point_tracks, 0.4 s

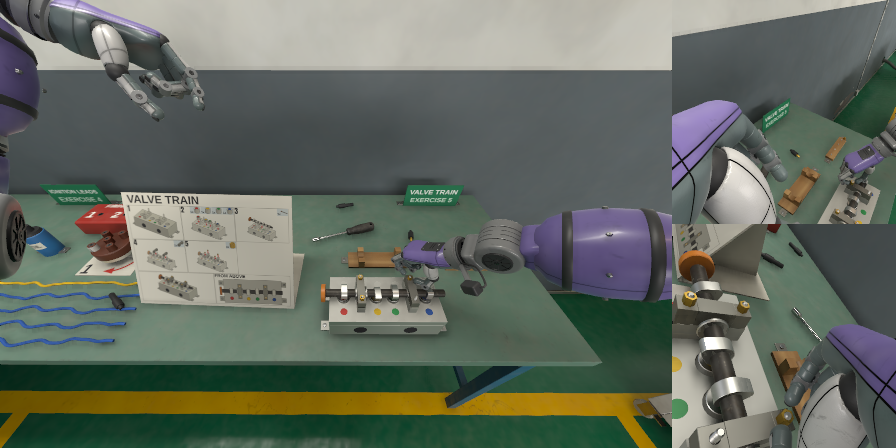R 180 134 549, -3 72 69, -73 -49 47, 10, tips 18 29 106, 18 65 108, 6 44 74, -10 40 66. L -224 -168 315, 49 84 22, -64 52 -57, 25, tips 15 -19 125, 15 -75 125, 6 -43 74, -10 -40 66. Base. Head 0 42. Camera 577, 0 -74 -67
0: (423.3, 245.7, 0.466)
1: (413.7, 281.2, 0.542)
2: (403.0, 273.9, 0.556)
3: (0.018, 0.029, 0.106)
4: (0.018, 0.065, 0.108)
5: (0.006, 0.044, 0.074)
6: (-0.010, 0.040, 0.066)
10: (115.3, 13.9, 0.288)
11: (158.1, 107.4, 0.302)
12: (191.6, 100.4, 0.328)
13: (0.015, -0.019, 0.125)
14: (0.015, -0.075, 0.125)
15: (0.006, -0.043, 0.074)
16: (-0.010, -0.040, 0.066)
base: (0.000, 0.000, 0.000)
head: (-0.001, 0.739)

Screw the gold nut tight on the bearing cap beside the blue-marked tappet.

0: (423.4, 245.0, 0.467)
1: (414.4, 279.5, 0.545)
2: (402.2, 275.3, 0.553)
4: (0.018, 0.064, 0.108)
6: (-0.010, 0.041, 0.065)
10: (115.6, 14.2, 0.288)
11: (158.4, 107.5, 0.302)
12: (191.8, 100.6, 0.328)
15: (0.006, -0.043, 0.075)
head: (-0.002, 0.738)
